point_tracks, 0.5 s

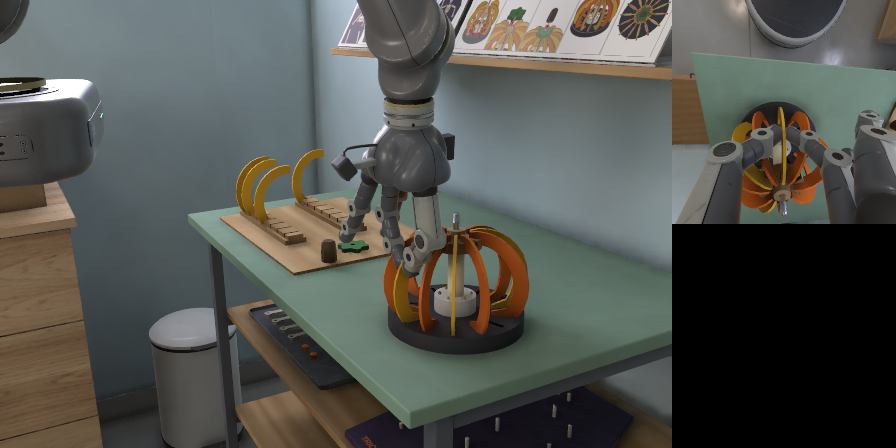R 90 41 897, 2 92 40, -47 -34 82, 0, tips 0 -13 175, 30 104 173, 0 10 178, -30 95 176. Base. Camera 414, -3 -96 -29
0: (406.6, 166.1, 0.849)
1: (409.3, 257.8, 0.888)
2: (400.7, 251.9, 0.905)
3: (0.000, -0.013, 0.175)
4: (0.030, 0.104, 0.173)
5: (0.000, 0.010, 0.178)
6: (-0.030, 0.095, 0.176)
base: (0.000, 0.000, 0.000)

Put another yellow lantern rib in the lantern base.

0: (406.6, 166.8, 0.849)
1: (411.7, 260.2, 0.884)
2: (398.3, 250.9, 0.910)
3: (0.000, -0.019, 0.175)
4: (0.030, 0.105, 0.173)
5: (0.000, 0.015, 0.178)
6: (-0.030, 0.094, 0.176)
